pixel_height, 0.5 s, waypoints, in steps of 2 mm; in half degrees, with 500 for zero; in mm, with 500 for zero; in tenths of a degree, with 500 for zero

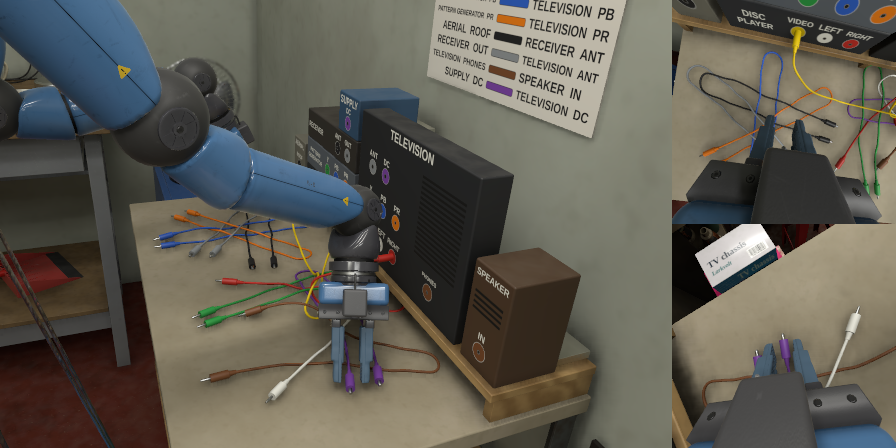R 46 511 605, 1 85 -52, -100 0 -2, 27. L -150 405 1027, 39 91 16, 38 0 -93, 27. Base. Camera 1308, 2 43 90, 100 -5 0

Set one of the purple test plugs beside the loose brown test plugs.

R350372399500500500473 L249182452 B500500500
